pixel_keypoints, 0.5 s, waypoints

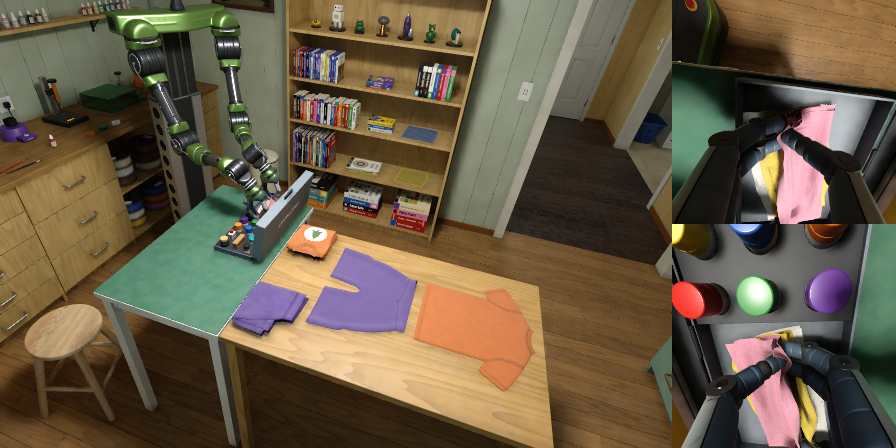R -353 -39 1821, 4 83 56, -95 -14 27, 0, tips 0 -6 142, 12 7 144, -12 7 145. L -313 -131 1959, 4 83 56, 95 14 -27, 0, tips 0 5 142, 12 -8 145, -12 -7 145. Base. Camera 1895, 6 -81 -58

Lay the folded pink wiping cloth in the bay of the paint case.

R416451501425485499416484503t500483504i500515502m500515502 L432425500439459498431457501t500515504i500489502m500488502 B500500500
